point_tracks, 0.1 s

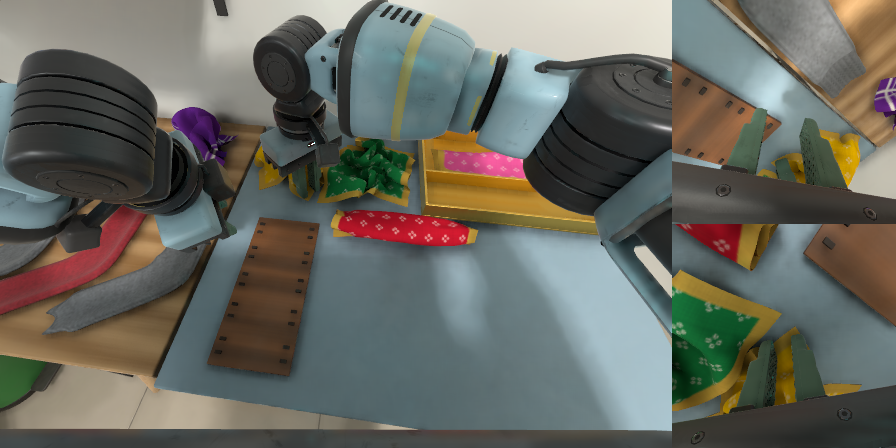R -48 -65 488, -1 59 81, -76 52 -38, 15. L -156 -10 383, 1 23 97, -40 -89 22, 31. Base. Head 0 54. Camera 372, 0 -58 -81
0: (300.7, 126.0, 0.391)
1: (315.1, 181.1, 0.495)
2: (298.9, 190.7, 0.482)
10: (170.0, 183.4, 0.267)
11: (214.9, 199.5, 0.389)
12: (226.6, 232.9, 0.378)
base: (0.000, 0.000, 0.000)
head: (0.002, 0.948)

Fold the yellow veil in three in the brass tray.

0: (301.8, 126.5, 0.394)
1: (316.0, 181.4, 0.497)
2: (299.8, 190.9, 0.484)
10: (170.0, 183.3, 0.267)
11: (214.9, 199.4, 0.389)
12: (226.6, 232.8, 0.378)
